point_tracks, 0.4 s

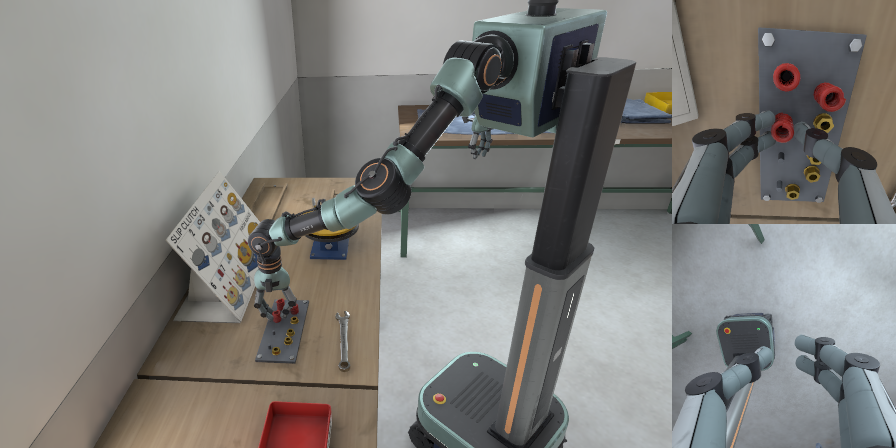R 531 -264 1724, 4 87 50, 74 -36 57, 22, tips 0 -20 145, 12 19 146, -12 19 147. L -157 236 1227, 5 87 49, 99 1 -10, 17, tips 0 18 146, 12 -17 147, -12 -15 147. Base. Camera 1699, -4 -86 -50
0: (481.1, 120.9, 1.664)
1: (474.2, 153.9, 1.712)
2: (480.6, 150.7, 1.736)
3: (0.000, -0.020, 0.145)
4: (0.012, 0.019, 0.146)
5: (-0.012, 0.019, 0.147)
10: (270.6, 275.2, 1.168)
11: (282.5, 312.0, 1.225)
12: (269.0, 311.7, 1.229)
13: (0.000, 0.018, 0.146)
14: (0.012, -0.017, 0.147)
15: (-0.012, -0.015, 0.147)
base: (0.000, 0.000, 0.000)

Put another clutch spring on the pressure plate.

0: (481.2, 120.9, 1.664)
1: (474.3, 153.8, 1.712)
2: (480.7, 150.7, 1.736)
4: (0.012, 0.018, 0.146)
10: (273.6, 251.5, 1.162)
11: (282.5, 289.6, 1.220)
12: (274.9, 289.5, 1.222)
13: (0.000, 0.006, 0.142)
14: (0.012, -0.008, 0.144)
15: (-0.012, -0.009, 0.144)
